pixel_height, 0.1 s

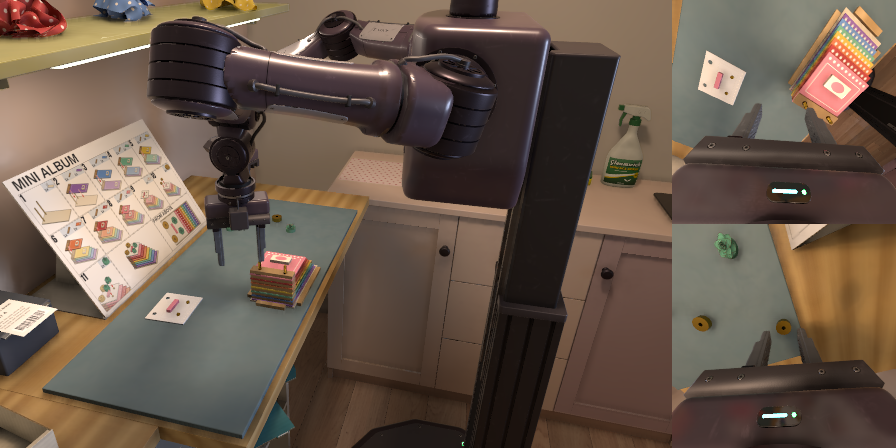R -251 554 1274, 0 100 0, -87 0 49, 38. L -169 496 831, 0 100 0, 97 0 23, 62. Base. Camera 615, 1 46 89, 100 -2 0

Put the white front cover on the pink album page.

R238189061 L209259115500448500488 B500500500
